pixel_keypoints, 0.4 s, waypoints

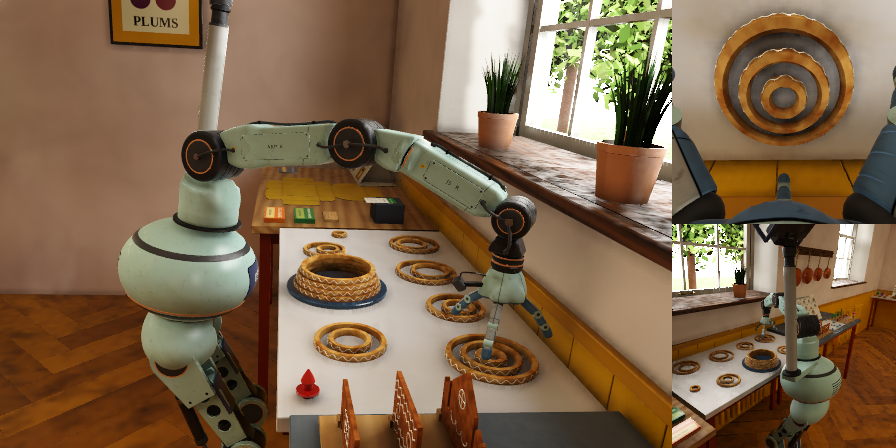R 319 228 1105, -6 96 28, 42 -22 88, 142, tips 0 -107 129, 94 54 130, -93 54 131. Base. Camera 1359, 5 -96 -28

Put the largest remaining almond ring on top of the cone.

R663613509t500500500i500500499m499501499 B500500500
